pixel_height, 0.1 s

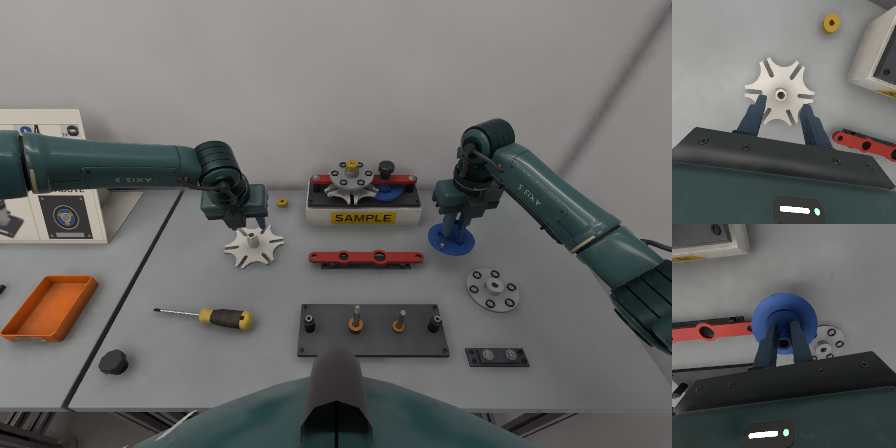R 246 467 439, 2 100 2, 99 -2 13, 19. L -188 465 455, -4 94 35, 100 0 9, 48. Base. Head 0 46. Camera 558, 0 72 70, 100 0 0

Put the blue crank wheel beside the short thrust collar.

R448234098497464501481 L247225076501498500500 B500500500 E500500
